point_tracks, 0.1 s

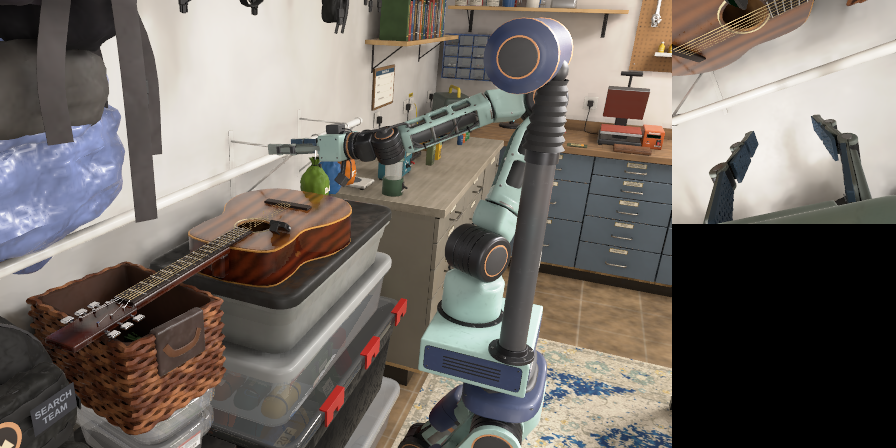R -124 -194 1437, -86 -6 51, -51 25 -83, 87. Camera 1622, 3 -94 -35
0: (326.5, 145.0, 1.376)
1: (297.5, 142.5, 1.481)
2: (272.8, 148.5, 1.392)

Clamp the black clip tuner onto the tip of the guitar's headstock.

0: (326.1, 154.8, 1.385)
1: (297.3, 151.5, 1.490)
2: (272.7, 158.0, 1.402)
